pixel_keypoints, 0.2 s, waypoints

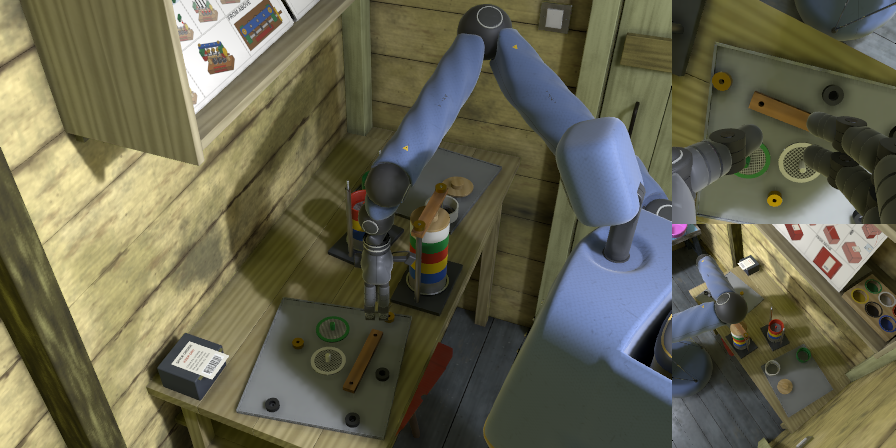R 97 185 1713, 5 76 65, -7 65 -76, 35, tips 0 -29 176, 15 28 178, -15 28 178. Base. Camera 1432, -5 -76 -65

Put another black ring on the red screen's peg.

R542596499544639497542662500t500500500i500500500m500500500 B500500500
